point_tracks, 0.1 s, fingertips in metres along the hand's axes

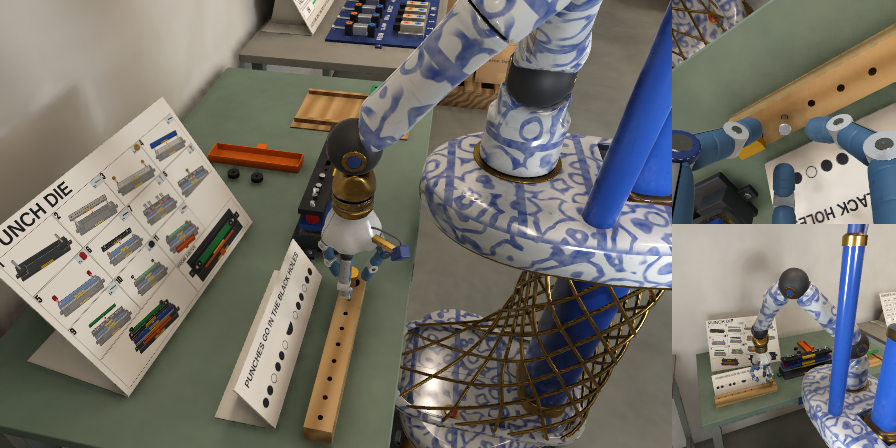R 23 87 836, -1 75 67, -95 20 -23, 39, tips 0 -27 146, 24 14 146, -24 14 147. Base. Camera 1530, 0 -75 -66
0: (351.0, 221.2, 0.756)
1: (366.0, 272.3, 0.843)
2: (332.0, 280.5, 0.829)
3 thumb: (0.000, -0.027, 0.146)
4 index: (0.024, 0.014, 0.146)
5 middle: (-0.024, 0.014, 0.147)
base: (0.000, 0.000, 0.000)

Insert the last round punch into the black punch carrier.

0: (350.8, 221.9, 0.758)
1: (365.6, 273.0, 0.845)
2: (332.0, 281.1, 0.831)
3 thumb: (0.000, -0.026, 0.146)
5 middle: (-0.022, 0.013, 0.147)
